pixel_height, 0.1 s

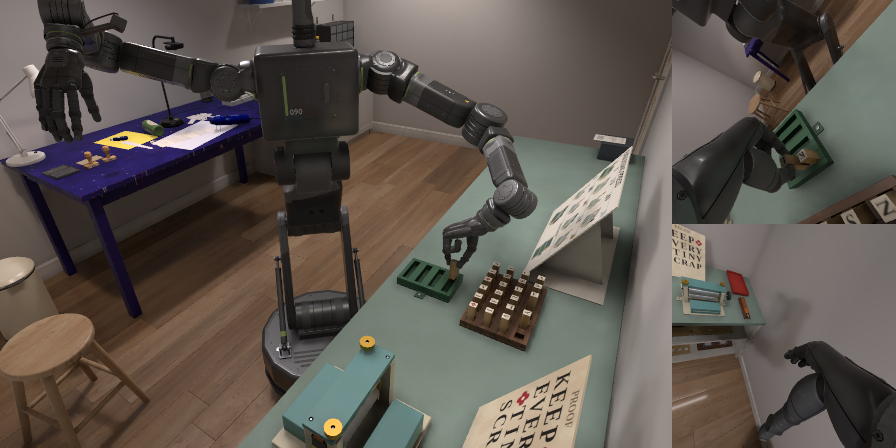R -499 242 798, 0 100 0, 13 0 -99, 96, tips 15 -12 123, 21 106 124, 4 106 125, -13 107 122, -28 104 102. L 280 640 850, -13 97 -20, 83 0 -56, 4, tips 15 -34 124, 16 -59 126, 6 -45 62, -10 -42 56, -22 -42 51. Base. Camera 722, -2 52 85, 100 3 0

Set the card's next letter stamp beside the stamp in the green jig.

R085124480 L453262078501500500496t501488496i502512496m500500500r500500500l501500500 B500500500
